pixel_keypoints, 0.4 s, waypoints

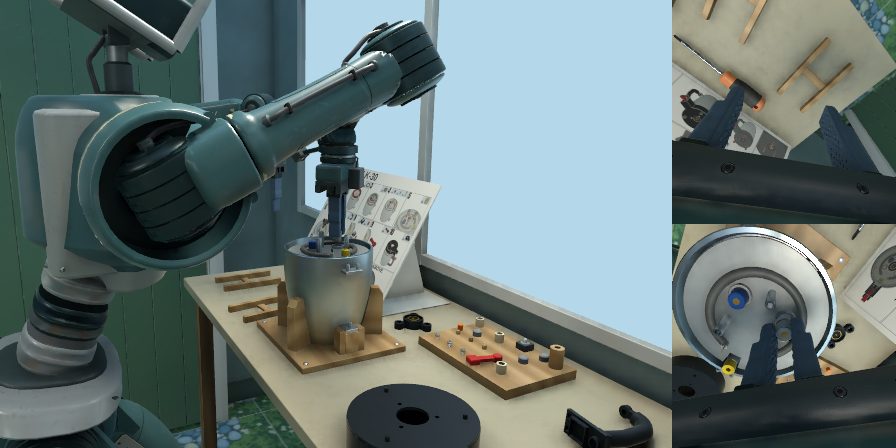R 2 9 1013, -1 98 21, 31 -20 93, 14. L -168 -45 1240, -2 98 21, -84 -13 53, 72. Base. Camera 1207, 1 -98 -21

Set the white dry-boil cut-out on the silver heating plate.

R501410501498510503503505498 L424388500 B500500500
